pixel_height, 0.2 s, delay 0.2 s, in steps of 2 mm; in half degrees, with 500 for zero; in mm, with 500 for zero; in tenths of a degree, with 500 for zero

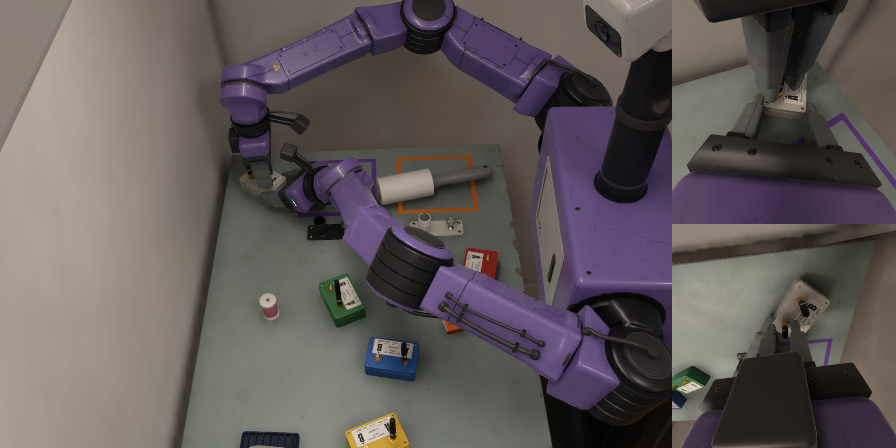R -215 956 946, 1 100 0, -6 0 100, 20. L -193 993 945, -66 55 51, 61 0 79, 54. Base. Camera 1815, -6 76 65, 100 8 0

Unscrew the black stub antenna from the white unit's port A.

R264175429500500501484 L278188411500500500490 B500500500
